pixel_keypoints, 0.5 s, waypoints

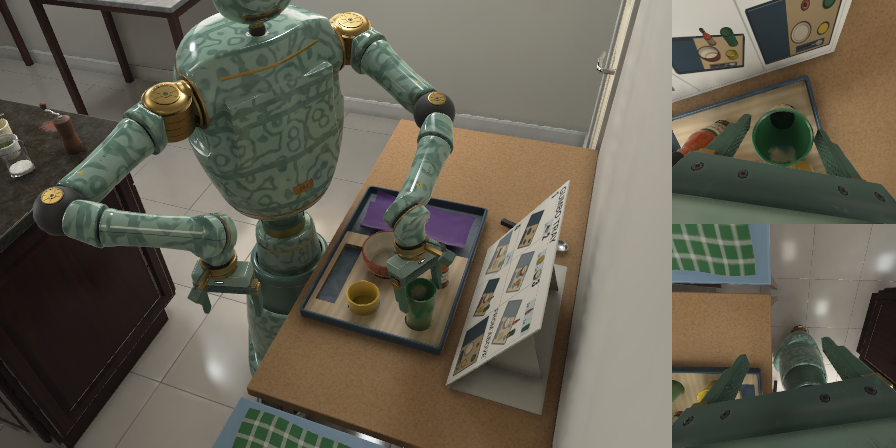R -212 173 1228, 7 74 67, -99 -4 15, 100. L 183 153 1292, 21 80 56, -79 48 -39, 88. Base. Camera 1111, -8 -73 -68

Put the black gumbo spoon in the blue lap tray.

R385564500425627500369621500 L593488491582577489617539492 B500500500
